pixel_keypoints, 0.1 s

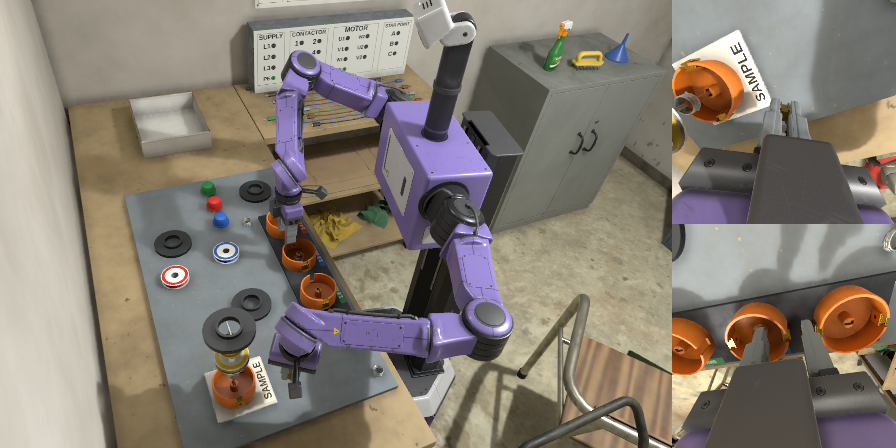R -133 23 1401, -9 73 68, -41 -65 64, 42. L -95 311 1087, -16 61 77, 97 23 2, 11. Base. Camera 1078, 9 -73 -68

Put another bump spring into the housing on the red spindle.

R430440530433501529426480528 L468636545470678540462672544 B500500500
